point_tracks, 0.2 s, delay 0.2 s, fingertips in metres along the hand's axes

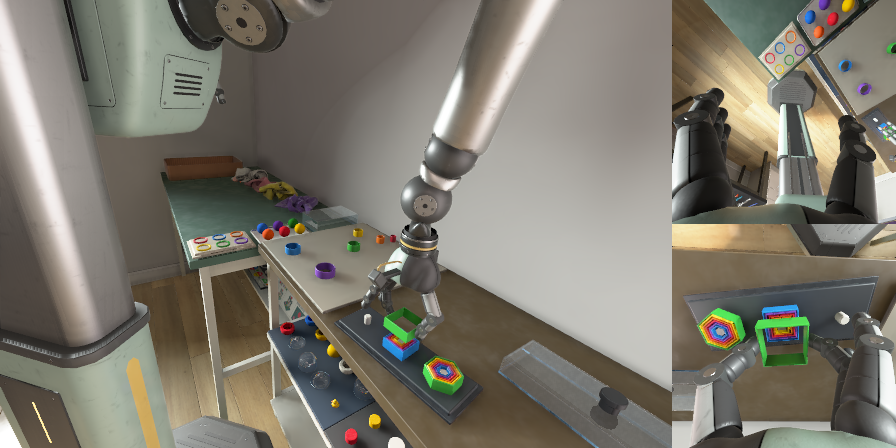R 127 178 557, -5 93 37, -62 -32 72, 50, tips 0 -35 145, 23 81 144, 0 32 146, -23 77 145. L -377 -343 816, -4 93 36, 97 13 -21, 126, tips 0 76 145, 23 -74 147, 0 -74 147, -23 -74 147. Camera 435, 4 -93 -36
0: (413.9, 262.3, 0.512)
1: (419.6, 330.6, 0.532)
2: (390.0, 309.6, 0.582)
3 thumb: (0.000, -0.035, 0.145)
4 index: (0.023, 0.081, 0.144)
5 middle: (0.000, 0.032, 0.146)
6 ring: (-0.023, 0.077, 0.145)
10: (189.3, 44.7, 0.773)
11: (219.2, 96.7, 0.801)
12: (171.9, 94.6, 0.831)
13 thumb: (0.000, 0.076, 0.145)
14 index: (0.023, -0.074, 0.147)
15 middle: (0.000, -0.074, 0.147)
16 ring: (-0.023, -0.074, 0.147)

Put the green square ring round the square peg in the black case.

0: (413.3, 266.3, 0.508)
1: (415.7, 332.5, 0.533)
2: (392.0, 315.7, 0.572)
3 thumb: (0.000, -0.026, 0.143)
5 middle: (0.000, 0.019, 0.143)
6 ring: (-0.023, 0.078, 0.145)
10: (189.6, 45.0, 0.773)
11: (219.4, 97.0, 0.801)
12: (172.2, 94.8, 0.832)
